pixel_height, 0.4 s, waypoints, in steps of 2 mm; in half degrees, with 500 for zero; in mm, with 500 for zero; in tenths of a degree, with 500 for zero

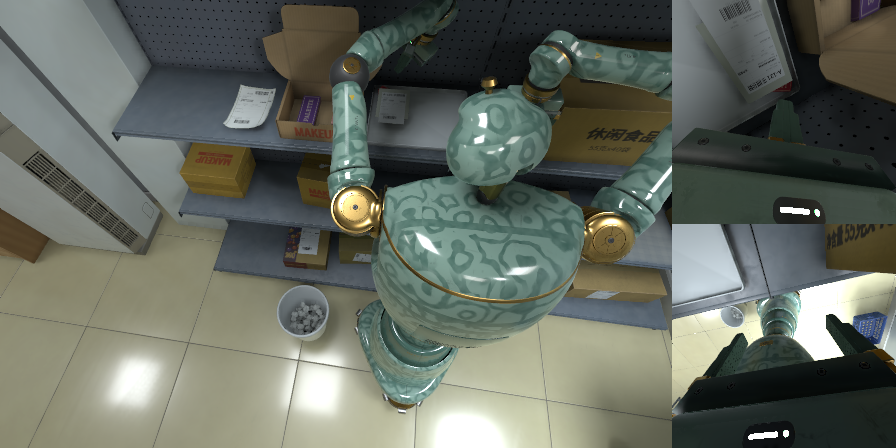R 407 681 625, 0 100 0, 99 0 -14, 110. L 152 705 914, -34 92 18, -66 -37 65, 0. Base. Camera 1932, -4 87 49, 100 5 0

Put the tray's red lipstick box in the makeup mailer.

R514131625 L382074589514463499500 B500500500
